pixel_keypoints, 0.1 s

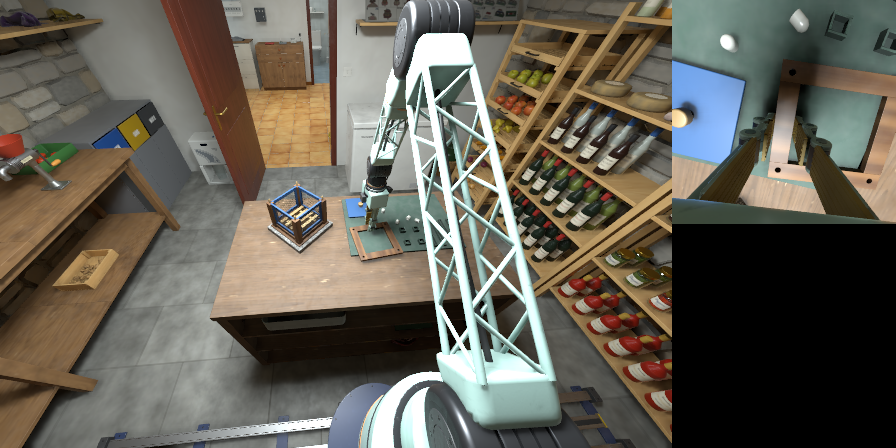R 171 4 1135, 0 69 72, 22 71 -67, 31. Base. Head -5 47. Camera 1707, 0 -69 -73

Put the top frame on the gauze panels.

R536465476533490469534495487 B500500500 E500500
